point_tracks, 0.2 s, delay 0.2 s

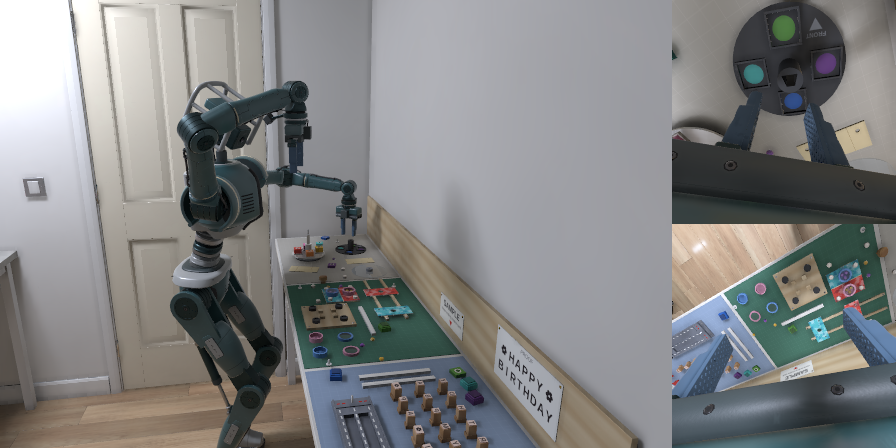R -115 -172 1468, 0 96 28, 8 -27 96, 110. L 57 39 2274, 0 96 27, 85 14 -50, 43. Base. Camera 1551, 0 -96 -27
0: (294.7, 122.9, 1.435)
1: (292.2, 168.2, 1.405)
2: (299.0, 161.0, 1.530)
10: (347.8, 205.9, 2.241)
11: (353.6, 232.6, 2.258)
12: (341.6, 230.5, 2.290)
base: (0.000, 0.000, 0.000)

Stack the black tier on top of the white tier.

0: (294.7, 122.9, 1.435)
1: (292.1, 168.2, 1.405)
2: (298.9, 161.0, 1.530)
10: (350.0, 205.2, 2.252)
11: (355.7, 231.8, 2.269)
12: (344.1, 229.5, 2.303)
